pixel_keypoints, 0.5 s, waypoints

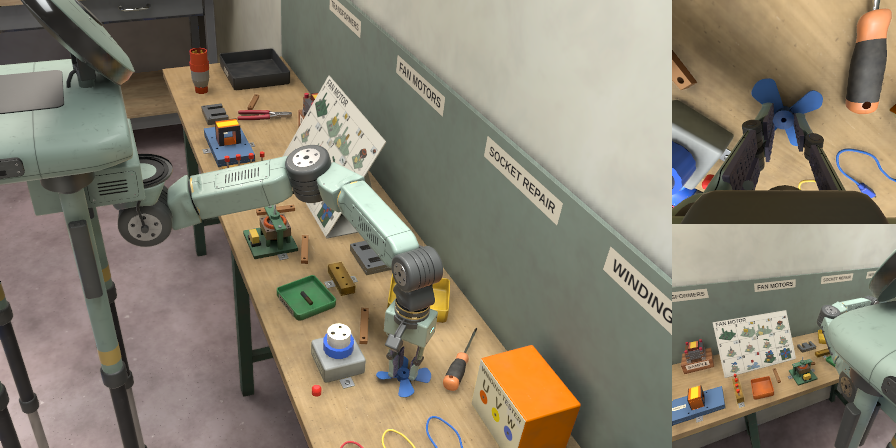R 134 278 1354, -3 82 58, 87 31 -39, 24. Base. Camera 1037, 3 -81 -58

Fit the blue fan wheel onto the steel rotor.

R567583502562656492572661498 B500500500
